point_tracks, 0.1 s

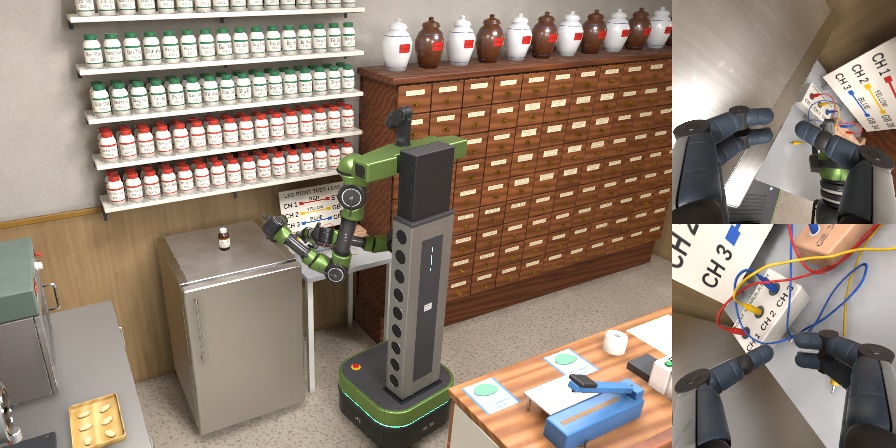R -150 95 2938, -18 34 92, 85 52 -2, 20, tips 0 -19 130, 12 18 130, -12 18 130. L -285 46 2735, -20 39 90, 51 -74 43, 21, tips 0 20 130, 12 -18 130, -12 -18 131. Base. Camera 1385, 0 -91 -41
0: (309.0, 234.0, 2.827)
1: (302.4, 239.4, 2.938)
2: (309.1, 243.5, 2.937)
3: (0.000, -0.019, 0.130)
4: (0.012, 0.018, 0.130)
5: (-0.012, 0.018, 0.130)
10: (278.1, 222.7, 2.627)
11: (277.8, 229.3, 2.744)
12: (273.1, 235.7, 2.726)
13: (0.000, 0.020, 0.130)
14: (0.012, -0.018, 0.130)
15: (-0.012, -0.018, 0.131)
base: (0.000, 0.000, 0.000)

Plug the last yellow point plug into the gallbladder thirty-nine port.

0: (311.2, 230.8, 2.824)
1: (304.9, 241.6, 2.925)
2: (311.2, 246.0, 2.916)
4: (0.012, 0.019, 0.131)
5: (-0.012, 0.018, 0.131)
10: (278.1, 222.7, 2.627)
11: (277.8, 229.4, 2.744)
12: (273.1, 235.7, 2.727)
14: (0.012, -0.019, 0.131)
